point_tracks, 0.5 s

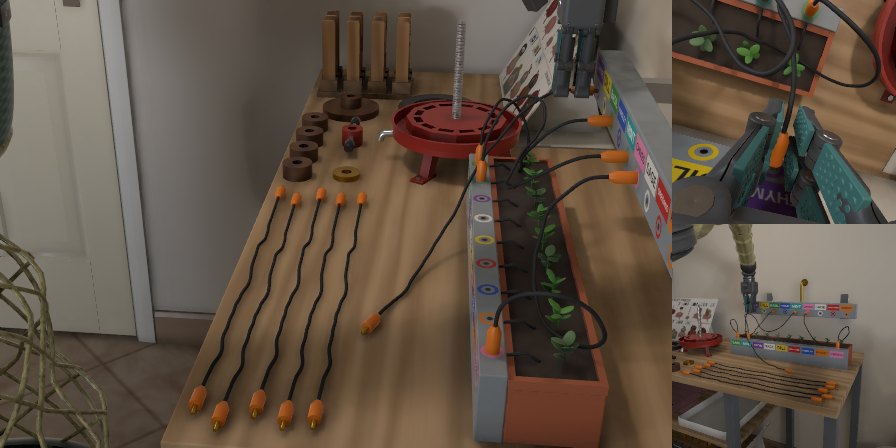R 346 -207 1358, 0 90 44, 12 -44 89, 13. Base. Camera 642, 0 -89 -45
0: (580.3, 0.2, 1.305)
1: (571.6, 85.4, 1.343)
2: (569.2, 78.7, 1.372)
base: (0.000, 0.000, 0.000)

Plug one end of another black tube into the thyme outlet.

0: (588.3, 0.7, 1.303)
1: (579.6, 84.7, 1.347)
2: (577.9, 80.5, 1.365)
